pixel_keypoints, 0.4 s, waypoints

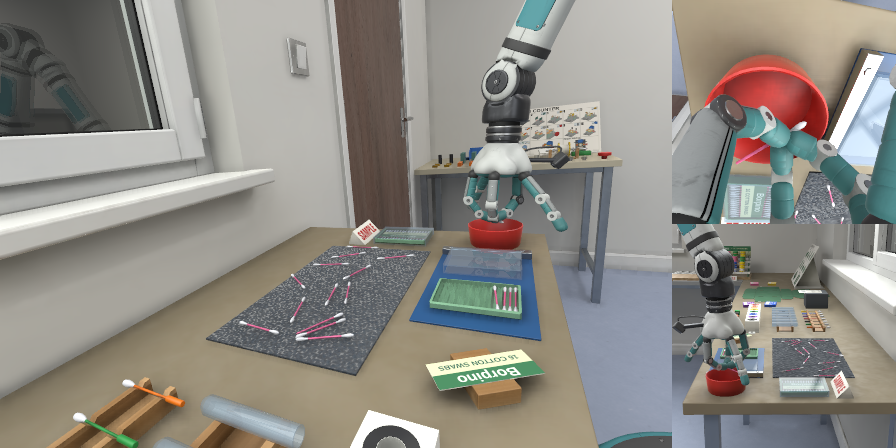R 311 -6 673, 1 97 22, -95 8 -32, 0, tips 0 -6 133, 110 -35 132, 6 6 134, -7 6 134, -109 -36 132. Base. Camera 246, -11 -96 -25

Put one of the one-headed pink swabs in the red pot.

R665400503662492502655494505t500502499i501500499m497499498r502499498l500500500 B500500500
